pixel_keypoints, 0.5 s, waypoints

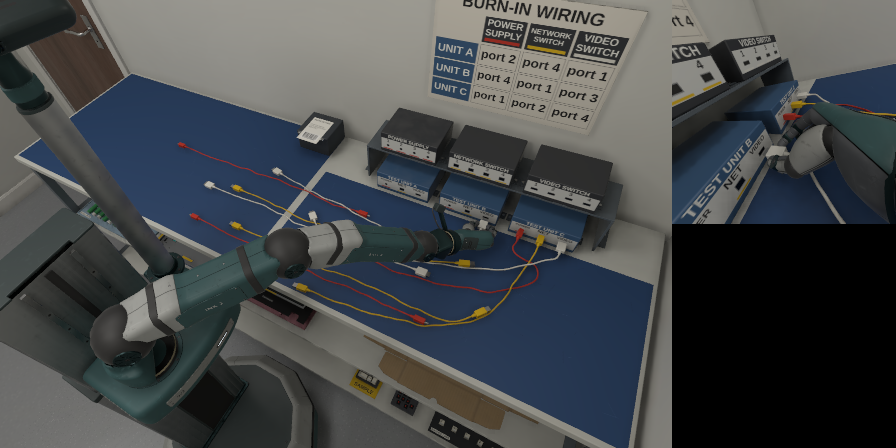R 397 7 1131, 42 -32 85, 90 29 -34, 8, tips 17 31 124, 16 63 125, 6 45 63. Base. Camera 1819, -10 -61 -78

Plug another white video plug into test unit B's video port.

R639524499641499498648502501t501507498i501494498m500500501 B500500500
